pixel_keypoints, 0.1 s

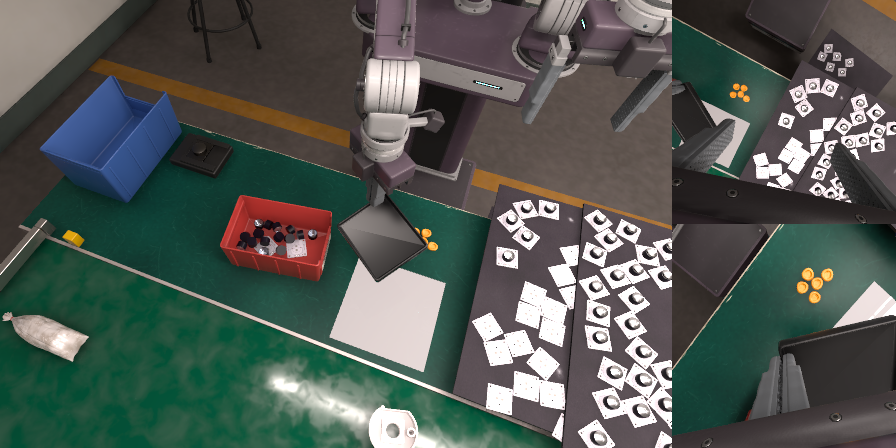R 72 -50 749, 1 47 88, 53 74 -41, 2. L 323 -147 555, -1 50 87, 99 10 -4, 110. Camera 766, 1 -50 -87

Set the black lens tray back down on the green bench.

R544415516532474507537481511 L792219500
